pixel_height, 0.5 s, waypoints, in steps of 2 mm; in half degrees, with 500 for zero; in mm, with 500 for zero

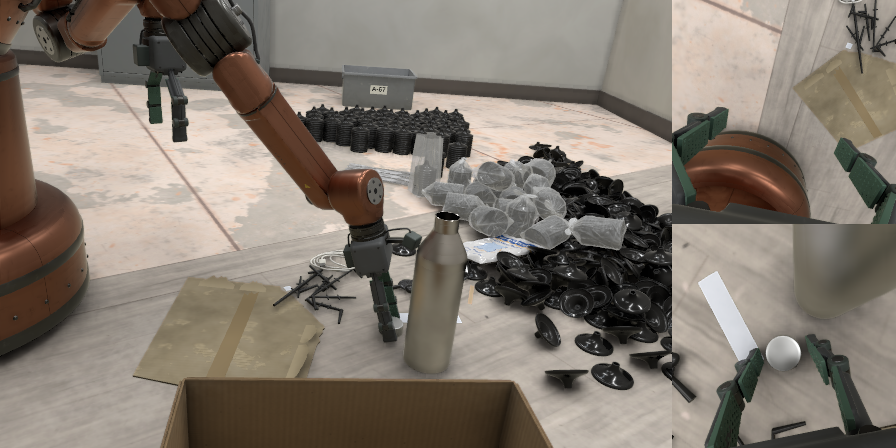R 140 585 918, 31 95 -5, -17 0 -99, 63. L -313 289 1089, 0 100 0, 54 0 -84, 138. Camera 609, 2 39 92, 100 -6 0

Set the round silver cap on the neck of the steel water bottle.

R389319012500500500460 L166131160
